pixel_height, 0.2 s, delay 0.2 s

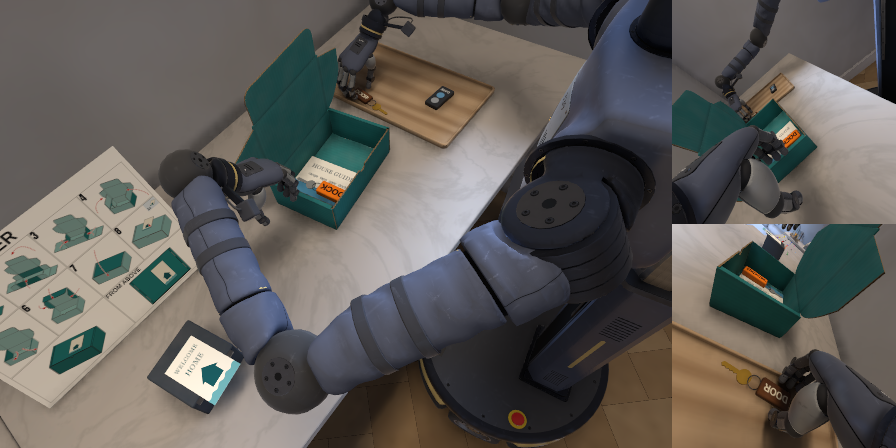R -34 781 913, -1 100 -1, -77 -2 -64, 38, tips 15 20 125, 21 73 125, 4 74 125, -13 74 122, -27 76 109. L -193 643 454, 1 100 0, -65 1 -76, 54, tips 15 -12 125, 21 -81 125, 4 -81 126, -12 -81 121, -28 -84 110. Base. Camera 811, -11 84 53, 99 13 0

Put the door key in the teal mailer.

R360091020500500500501t500500499i500500501m500500500r500500500l500500500 L277206168t500500500i500501500m500500500r500501500l500500500 B500500500
